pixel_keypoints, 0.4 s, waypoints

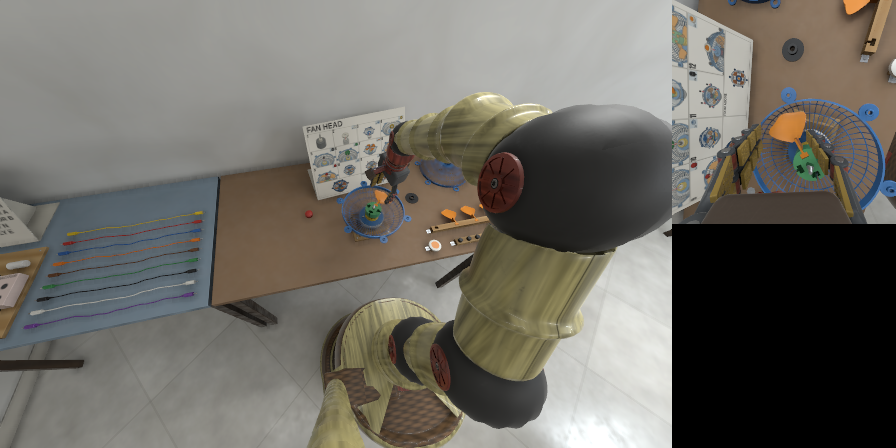R 168 -121 814, -2 32 95, 44 86 -28, 71. Base. Camera 791, 0 -51 -86

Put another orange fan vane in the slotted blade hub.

R582415474560431474577458476 B500500500
